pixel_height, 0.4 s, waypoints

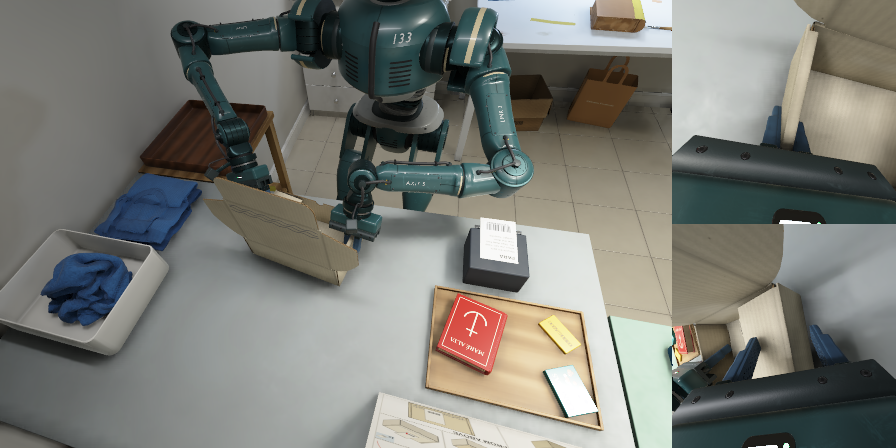R -246 656 544, 19 80 -57, -81 45 37, 70. L -27 711 447, -18 91 -37, -91 -1 42, 9. Base. Camera 734, -7 79 61, 100 9 0

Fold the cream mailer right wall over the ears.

R271224046522500546480 L349255021500500501491 B500500500
